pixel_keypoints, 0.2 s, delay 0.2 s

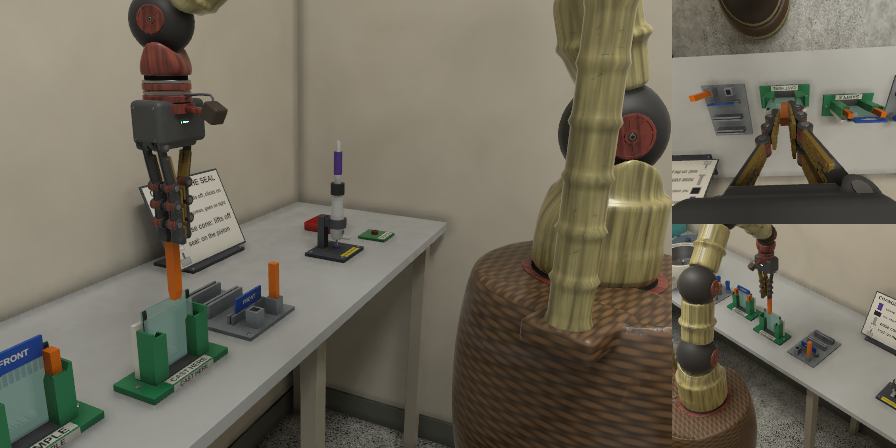R -227 4 800, -1 96 28, -45 25 -86, 12. Camera 1266, 1 -96 -28

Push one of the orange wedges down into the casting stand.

R311394458325520457311528460
